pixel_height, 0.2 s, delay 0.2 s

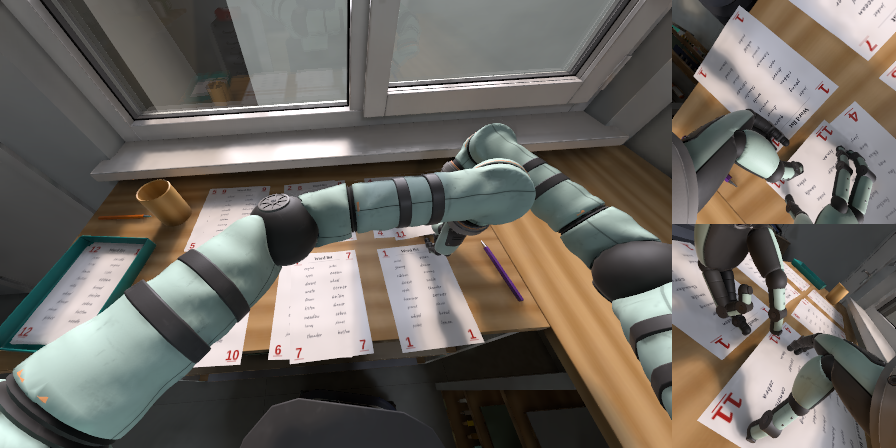R 196 448 340, 0 99 -15, -100 -2 -8, 81, tips 13 -19 98, 18 96 100, 3 101 98. L 189 413 280, -6 67 74, -6 -74 67, 17, tips 12 -19 105, 13 -60 105, 6 -37 62. Base. Head 6 36. Camera 453, -3 80 60, 100 3 0

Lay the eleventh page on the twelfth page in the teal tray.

R418219004500500499500t500507503i500495501m500495502 L427231040500500500501t500500500i499500500m500500500 B500500500
